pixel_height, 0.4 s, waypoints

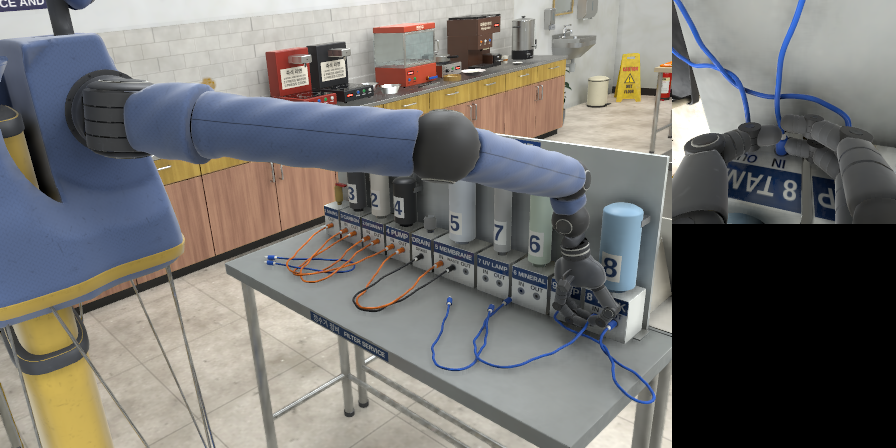R 520 746 1178, 20 98 -2, -64 15 75, 0, tips 0 -14 159, 15 5 161, -15 12 160. Camera 788, -3 36 93, 100 8 0

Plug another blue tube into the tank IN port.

R586319046501499500499t500498498i500507498m500503498
